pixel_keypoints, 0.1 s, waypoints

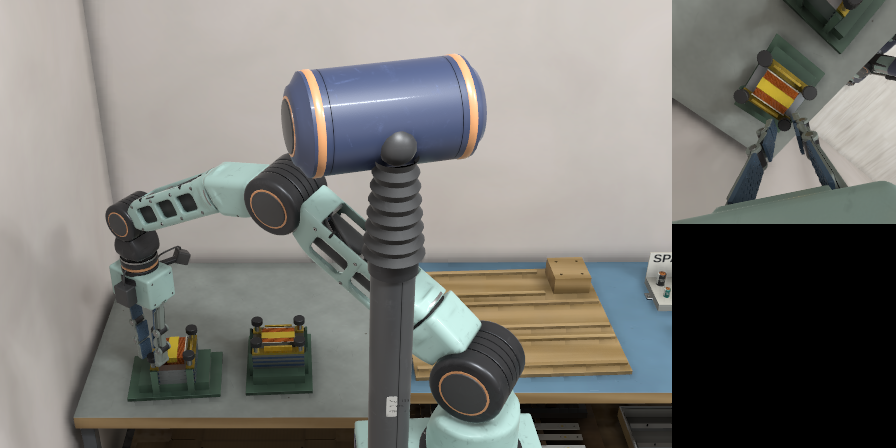R -330 226 1694, 1 86 52, 82 29 -49, 29. Base. Camera 1170, -1 -85 -52

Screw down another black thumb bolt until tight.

R309605500305690490329683510 B500501500
